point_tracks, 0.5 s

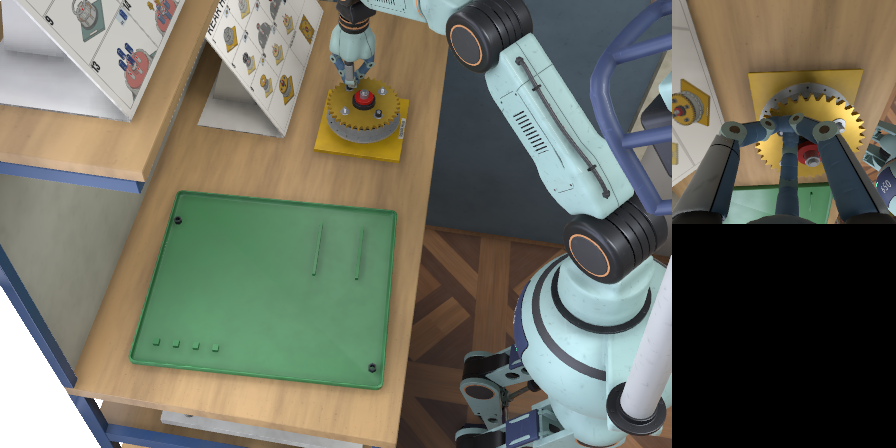R 32 -298 1664, -2 59 81, 75 54 -38, 0, tips 0 -10 145, 5 -4 142, 5 6 139. Base. Camera 1255, 1 -59 -81
0: (352.2, 35.5, 1.567)
1: (346.6, 78.1, 1.668)
2: (353.8, 82.6, 1.660)
3: (0.000, -0.010, 0.145)
4: (0.005, -0.004, 0.142)
5: (0.005, 0.006, 0.139)
base: (0.000, 0.000, 0.000)

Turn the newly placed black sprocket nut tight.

0: (351.4, 35.3, 1.563)
1: (342.0, 77.1, 1.665)
2: (357.4, 83.5, 1.654)
3: (0.000, -0.017, 0.147)
4: (0.015, 0.008, 0.147)
5: (-0.015, 0.009, 0.147)
base: (0.000, 0.000, 0.001)
